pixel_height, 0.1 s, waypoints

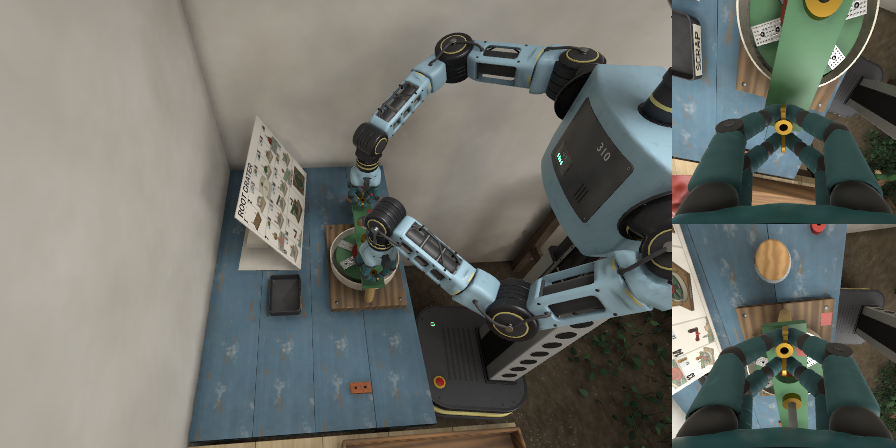R 96 808 717, -1 100 -1, 100 1 -2, 0, tips 18 -6 130, 19 8 131, -19 7 131, -19 -7 130. L 113 806 470, -1 100 1, 95 0 32, 0, tips 19 6 130, 19 -7 130, -19 -7 131, -19 7 130. Base. Camera 959, 2 79 61, 100 -2 0

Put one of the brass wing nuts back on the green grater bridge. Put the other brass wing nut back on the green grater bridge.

R362198150501500500500t500528480i500458463m500459463r500539465 L373270152499500500500t500474482i500541464m500541464r500460465 B500500500
